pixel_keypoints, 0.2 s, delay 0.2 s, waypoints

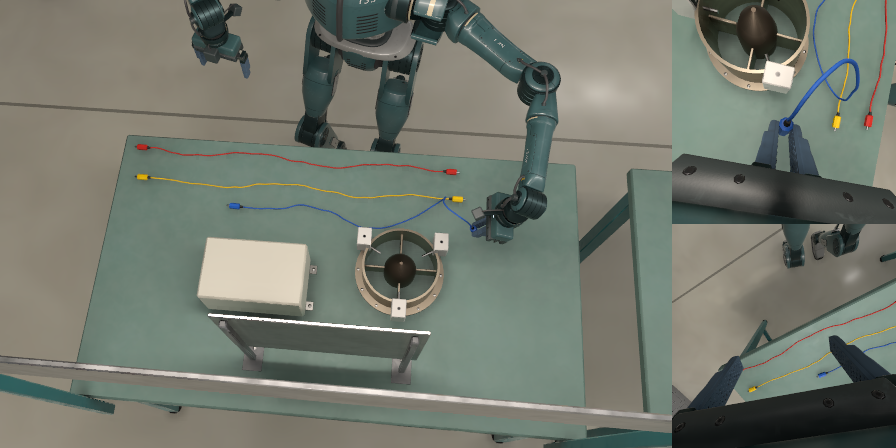R -284 -404 1675, 3 35 94, 94 31 -15, 110. L 352 13 1626, -35 28 89, 9 -94 34, 14. Base. Camera 1691, -3 -35 -94

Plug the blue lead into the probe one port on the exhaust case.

R380221500 L657493498620504488619515491 B500500500
